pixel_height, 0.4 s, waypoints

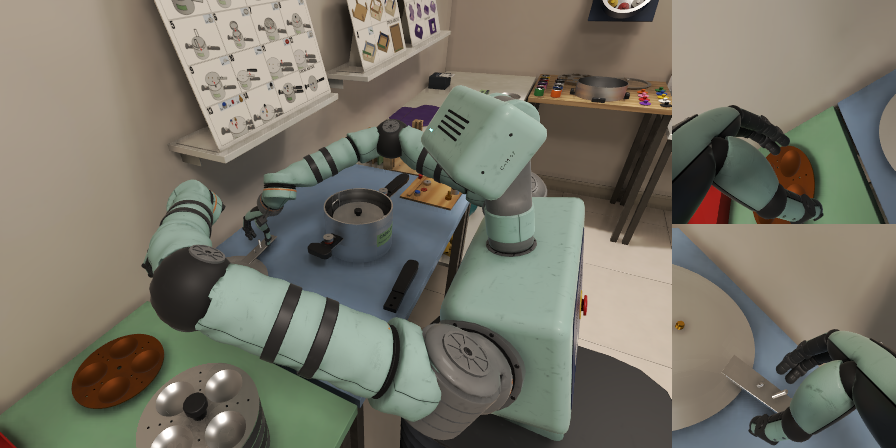R -239 605 838, 1 100 -1, -83 1 56, 46, tips 13 10 105, 18 68 105, 3 69 105. L -361 516 602, 0 100 -1, 99 0 -15, 58, tips 13 -4 105, 18 -75 106, 3 -75 105. Base. Camera 685, -3 56 83, 100 5 0

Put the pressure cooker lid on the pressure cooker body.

R249238069500485501499t500500500i500501500m500500500 L191283093501521502501t500501500i500500500m500500500 B500500500
